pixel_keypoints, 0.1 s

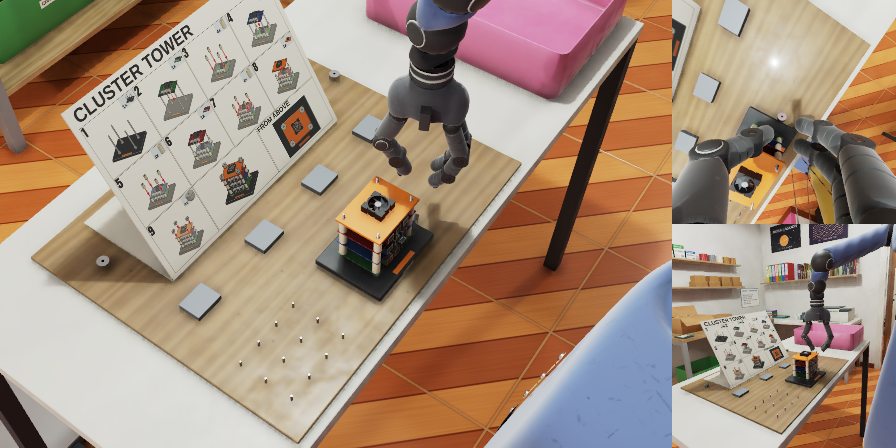R 127 -86 1296, 0 63 78, 98 14 -11, 26, tips 0 -25 176, 15 23 178, -15 23 178. Camera 1088, 0 -62 -78

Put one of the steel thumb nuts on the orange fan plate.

R590341519570422519596431517t500499500i500499500m500499500
